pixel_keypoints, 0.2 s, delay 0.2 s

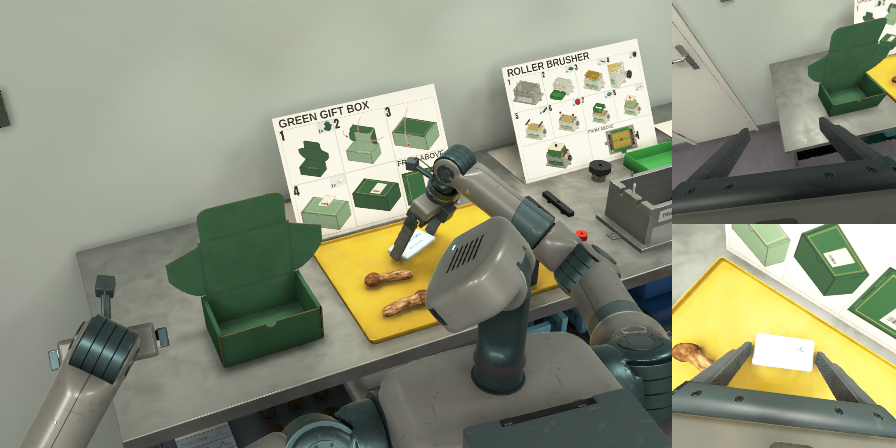R 179 40 1858, -25 62 74, 68 -43 59, 119. L -347 193 1262, -22 14 96, 95 -18 25, 128. Base. Camera 1947, -5 -83 -56

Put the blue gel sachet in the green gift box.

R594475500558544501594506499 L275684500325668500229699500 B500500500
